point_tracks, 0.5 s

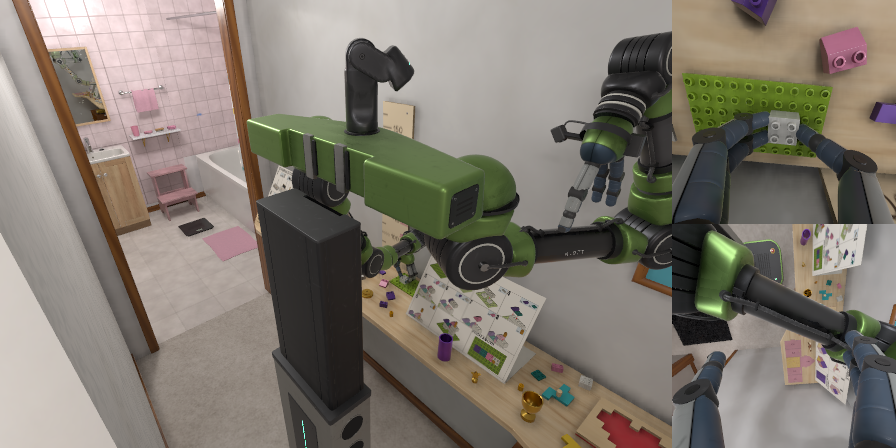R 422 -26 635, 5 88 47, 79 -32 52, 126, tips 0 -75 146, 12 74 147, -12 74 147. L 302 236 1657, 8 89 45, -60 -32 73, 25, tips 0 21 143, 12 -22 146, -12 -22 146. Base. Camera 1893, -5 -88 -47
0: (606.3, 137.5, 0.579)
1: (565.1, 221.8, 0.597)
2: (603.6, 195.5, 0.673)
3: (0.000, -0.075, 0.146)
4: (0.012, 0.074, 0.147)
5: (-0.012, 0.074, 0.147)
10: (403.9, 253.3, 1.603)
11: (400.0, 274.5, 1.673)
12: (407.6, 278.9, 1.640)
13: (0.000, 0.021, 0.143)
14: (0.012, -0.022, 0.146)
15: (-0.012, -0.022, 0.146)
base: (0.000, 0.000, 0.000)

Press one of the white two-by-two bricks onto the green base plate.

0: (606.4, 137.5, 0.579)
1: (565.1, 221.8, 0.598)
2: (603.7, 195.5, 0.674)
10: (403.1, 254.1, 1.601)
11: (400.4, 276.0, 1.666)
12: (405.4, 279.0, 1.643)
13: (0.000, -0.004, 0.133)
14: (0.012, -0.001, 0.139)
15: (-0.012, -0.001, 0.139)
